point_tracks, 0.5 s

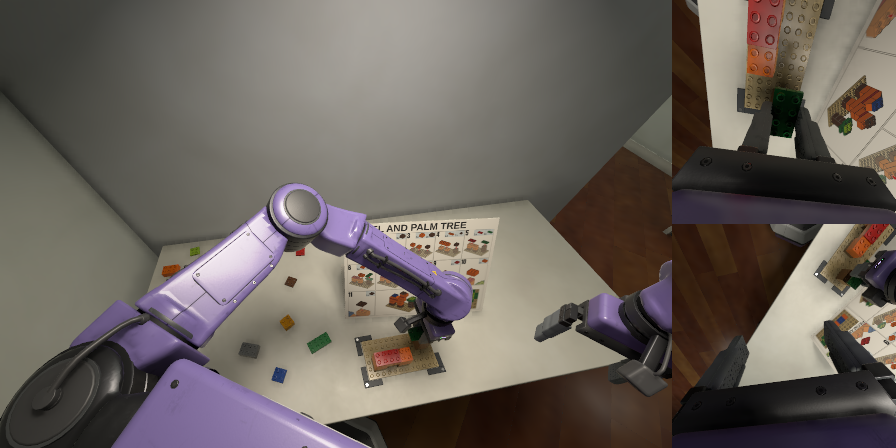R 394 207 417, 0 65 76, -81 -44 38, 94. L 220 275 657, 0 66 75, -17 -74 65, 31. Base. Camera 1537, 0 -65 -76
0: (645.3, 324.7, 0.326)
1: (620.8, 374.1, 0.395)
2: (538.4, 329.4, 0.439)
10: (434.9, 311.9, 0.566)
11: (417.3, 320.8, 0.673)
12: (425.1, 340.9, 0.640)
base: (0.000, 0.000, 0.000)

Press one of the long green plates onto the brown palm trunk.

0: (644.7, 324.6, 0.326)
1: (620.3, 374.0, 0.396)
2: (538.0, 329.4, 0.439)
10: (439.1, 315.7, 0.576)
11: (423.7, 329.1, 0.673)
12: (426.8, 337.0, 0.660)
